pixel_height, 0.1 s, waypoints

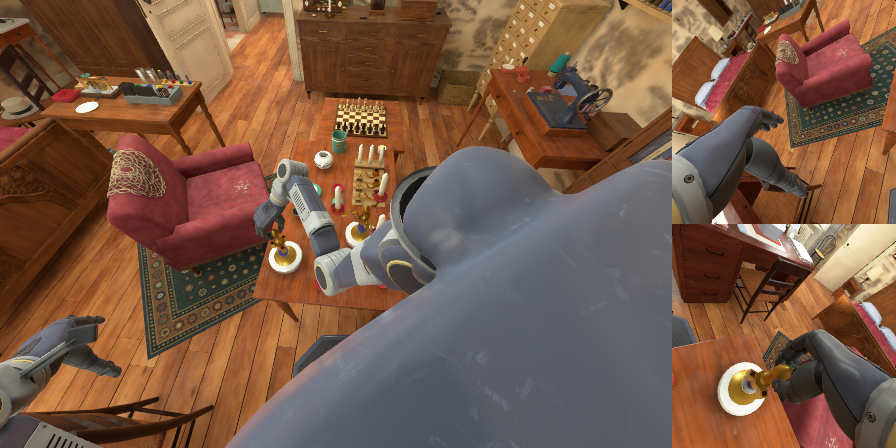R -207 656 383, 0 100 0, -84 0 -54, 18, tips 15 29 124, 25 62 125, 6 62 125, -10 43 56, -22 42 51. L -443 487 35, 0 100 0, 71 0 -71, 96, tips 15 12 123, 21 -106 124, 4 -106 125, -13 -107 122, -28 -104 102. Base. Head -45 57. Camera 872, 0 84 54, 100 0 0

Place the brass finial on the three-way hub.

R274233210500501500486t503525491i497486495m499488495r500500500l501499501 L102345385500500500500 B500500500 E501500
